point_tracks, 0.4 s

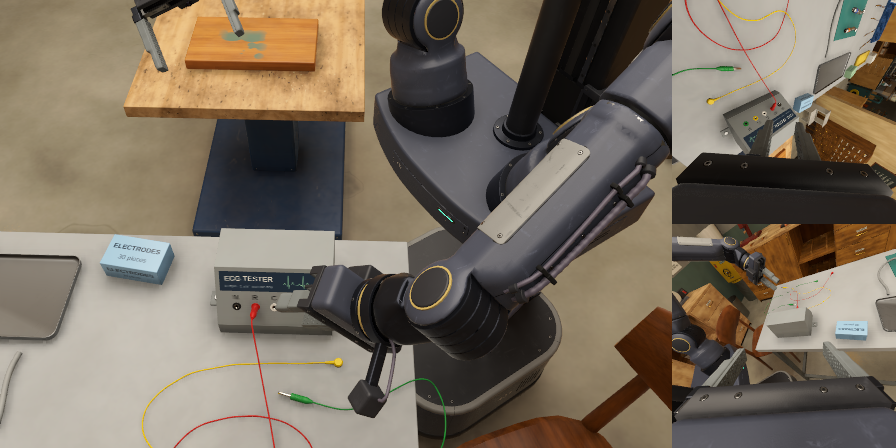R -192 -250 818, 37 93 -5, -92 38 15, 110. L -41 100 674, -65 12 75, -68 -52 -51, 31. Camera 761, 0 -61 -79
0: (166.2, -34.4, 0.825)
1: (238.5, 23.6, 0.809)
2: (156.2, 62.9, 0.828)
10: (371.7, 309.5, 0.583)
11: (282.8, 300.0, 0.661)
12: (314.4, 319.6, 0.687)

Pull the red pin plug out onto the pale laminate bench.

0: (166.1, -34.3, 0.825)
1: (238.4, 23.8, 0.809)
2: (156.1, 63.0, 0.828)
10: (326.6, 311.8, 0.617)
11: (258.1, 299.9, 0.707)
12: (286.7, 326.0, 0.724)
